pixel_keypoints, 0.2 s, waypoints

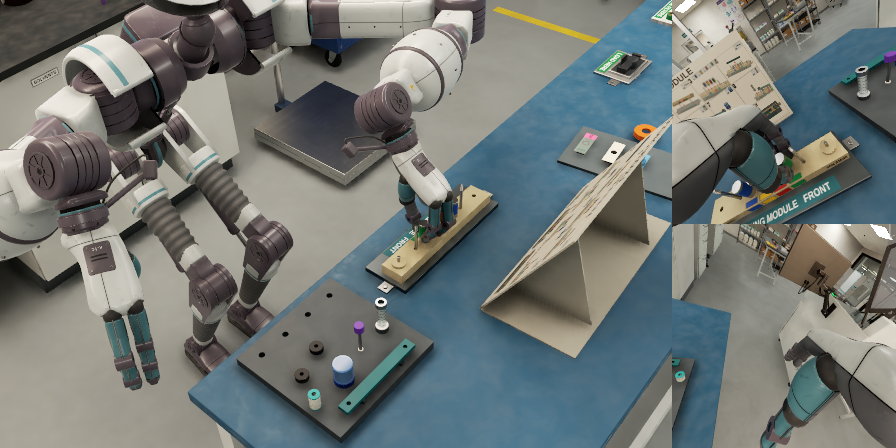R -274 153 1065, 8 72 69, 30 64 -71, 119, tips 21 -14 152, 30 130 154, 6 130 155. L 173 8 1510, 7 74 67, -74 -42 53, 8, tips 21 -42 153, 34 -72 154, 8 -69 153. Base. Camera 1116, -7 -73 -68

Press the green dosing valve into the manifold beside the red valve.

R281579499298612499311724500t500500500 L588446507583511506590518509t502476492i497512496m500510496 B500500500
